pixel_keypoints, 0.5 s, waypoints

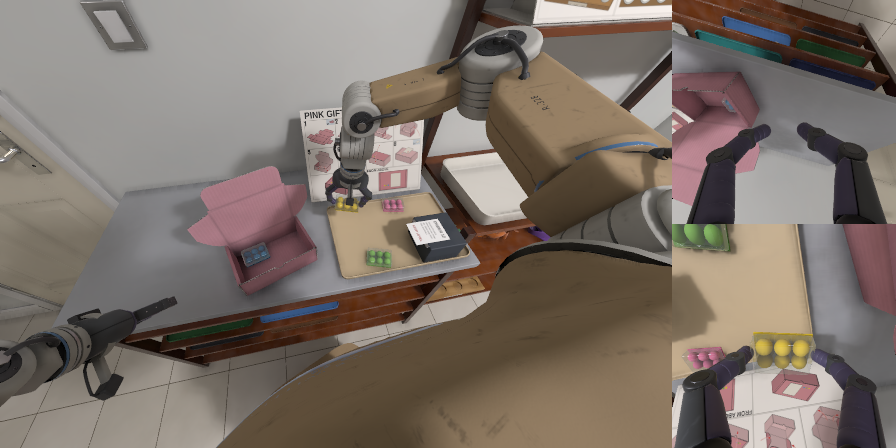R 33 -66 676, -4 43 90, -99 -11 1, 67, tips 0 -44 146, 0 40 147. L -354 169 442, -3 6 100, -89 45 -5, 30, tips 0 23 146, 0 -23 147. Base. Head -32 52. Camera 600, 0 -62 -79

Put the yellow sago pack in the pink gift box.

R453474363469504397443513367t500513499i500482498 L256667500307636500334616501t500500500i500500500 B500500500 E500500
